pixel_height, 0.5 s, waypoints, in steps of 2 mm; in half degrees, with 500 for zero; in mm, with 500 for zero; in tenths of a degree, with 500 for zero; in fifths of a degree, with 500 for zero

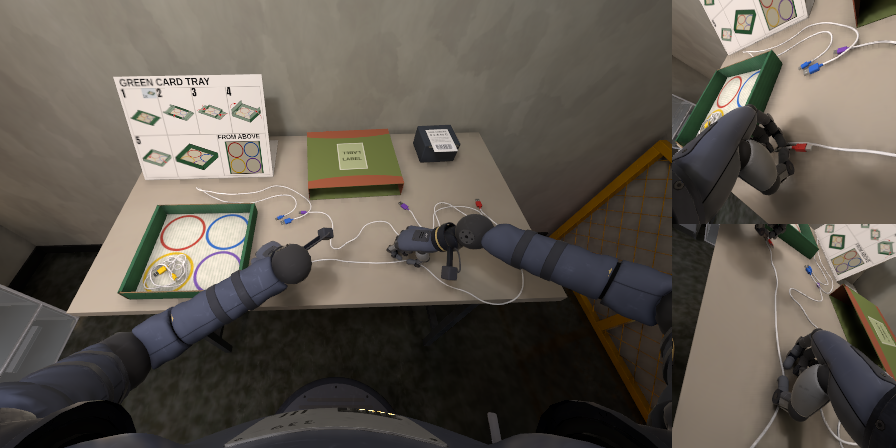R 183 665 354, -1 100 1, -89 -1 45, 3, tips 17 34 106, 18 60 108, 6 44 75, -10 40 66, -21 39 59. L -140 649 323, 1 100 0, 69 0 -72, 0, tips 18 -39 106, 19 -56 107, 7 -44 68, -10 -41 60, -22 -40 54. Base. Head 0 54. Camera 1461, 0 81 58, 100 0 0

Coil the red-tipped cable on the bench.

R403261397500500500499t500500500i499500501m500500500r500500500l500500500 L280268409500574501526t497521501i497479501m500500505r500502504l500500503 B500500500
